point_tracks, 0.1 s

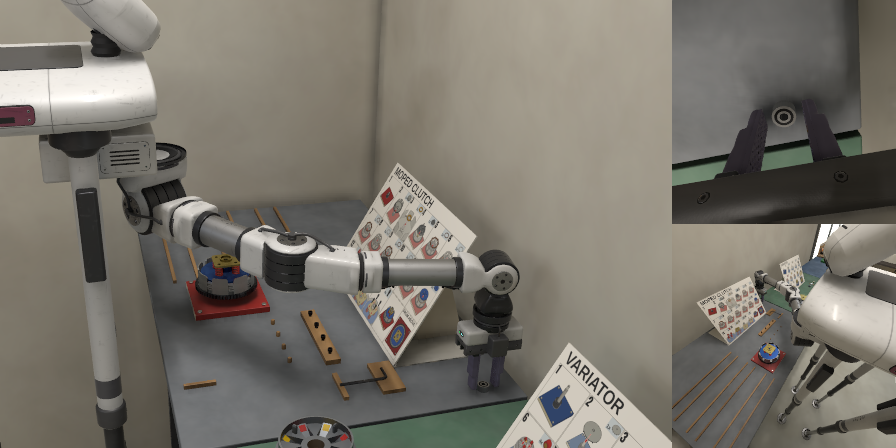R 275 291 1560, -4 92 39, 96 -7 26, 35. Base. Camera 903, 3 -92 -40
0: (489.8, 322.9, 1.513)
1: (469.3, 381.0, 1.553)
2: (496.2, 377.4, 1.568)
base: (0.000, 0.000, 0.000)

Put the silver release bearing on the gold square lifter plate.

0: (489.8, 322.7, 1.514)
1: (477.4, 379.8, 1.558)
2: (488.3, 378.3, 1.564)
